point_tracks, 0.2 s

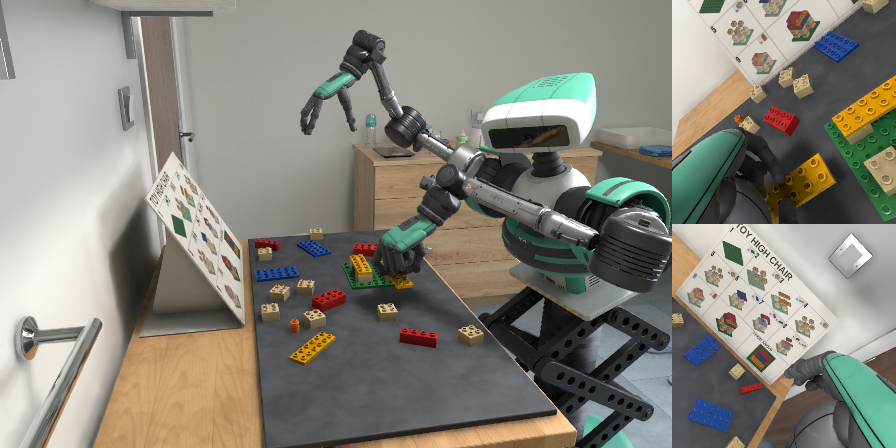R -12 -234 1297, 0 94 33, -94 12 -33, 96, tips 15 -12 123, 21 106 124, 4 106 125, -13 107 122, -28 104 102. L 125 108 1068, 1 95 33, 98 -8 20, 8, tips 18 -31 107, 18 -62 108, 6 -45 63, -10 -43 56, -22 -42 51. Base. Camera 513, -1 -95 -32
0: (329.5, 76.6, 1.257)
1: (351.8, 126.0, 1.316)
2: (307.3, 128.8, 1.278)
3: (0.015, -0.012, 0.123)
4: (0.021, 0.106, 0.124)
5: (0.004, 0.106, 0.125)
6: (-0.013, 0.107, 0.122)
7: (-0.028, 0.104, 0.102)
10: (398.6, 219.9, 1.029)
11: (403.3, 275.7, 1.071)
12: (390.2, 277.0, 1.066)
13: (0.018, -0.031, 0.107)
14: (0.018, -0.062, 0.108)
15: (0.006, -0.045, 0.063)
16: (-0.010, -0.043, 0.056)
17: (-0.022, -0.042, 0.051)
base: (0.000, 0.000, 0.000)

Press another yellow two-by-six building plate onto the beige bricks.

0: (329.8, 76.4, 1.257)
1: (352.0, 125.8, 1.316)
2: (307.5, 128.6, 1.278)
10: (393.0, 210.8, 1.093)
11: (396.1, 263.8, 1.135)
12: (387.1, 264.6, 1.131)
13: (0.019, -0.043, 0.101)
14: (0.020, -0.052, 0.103)
15: (0.006, -0.044, 0.063)
17: (-0.021, -0.041, 0.051)
